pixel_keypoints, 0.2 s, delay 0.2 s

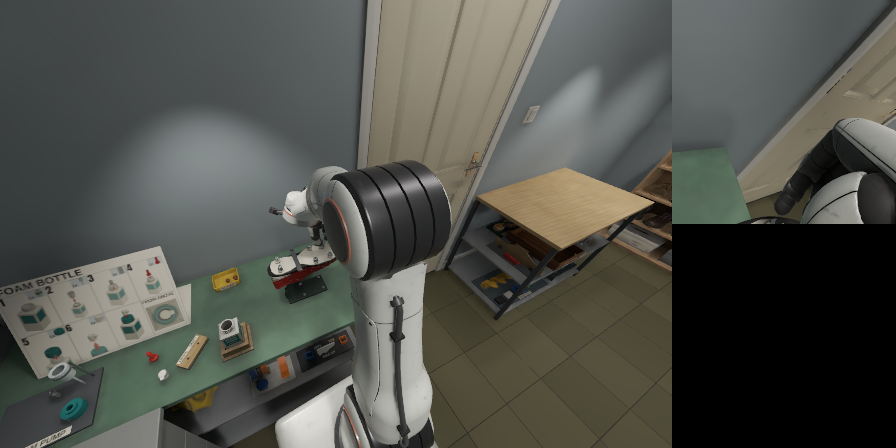R -46 62 889, 3 74 67, 43 -62 66, 9, tips 22 45 176, 22 90 178, 9 61 105, -14 57 94, -30 55 85. Base. Camera 835, 0 -76 -65

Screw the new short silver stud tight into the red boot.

R485488500486526505488521496t499503500i500493500m500500500r500500500l500500500
